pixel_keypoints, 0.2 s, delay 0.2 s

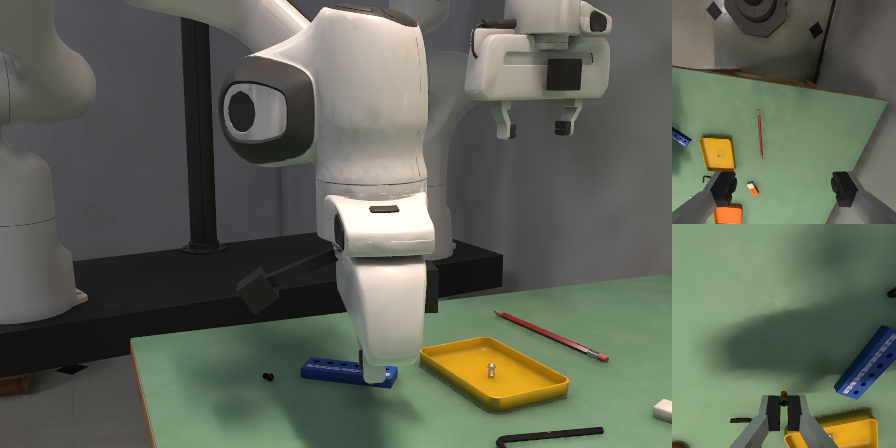R 30 115 613, 1 98 20, -12 -20 97, 6. L 245 -119 898, 0 98 21, 88 -10 47, 80. Camera 294, 0 -98 -21

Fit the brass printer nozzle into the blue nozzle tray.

R511466626514658628511647616 L703203500
